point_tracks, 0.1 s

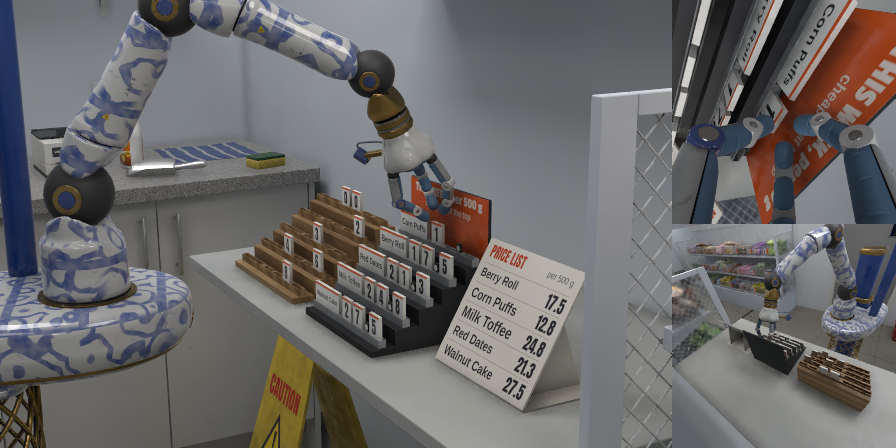R 159 -27 1689, 42 82 39, 80 -54 27, 21, tips 0 -19 146, 16 9 146, -16 9 147. Base. Camera 571, -2 -97 -24
0: (403.2, 144.6, 1.642)
1: (422.0, 213.0, 1.683)
2: (441.4, 199.7, 1.694)
3: (0.000, -0.019, 0.146)
4: (0.016, 0.009, 0.146)
5: (-0.016, 0.009, 0.147)
base: (0.000, 0.000, 0.000)

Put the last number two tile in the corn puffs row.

0: (392.2, 134.9, 1.663)
1: (410.5, 202.9, 1.705)
2: (429.8, 189.9, 1.716)
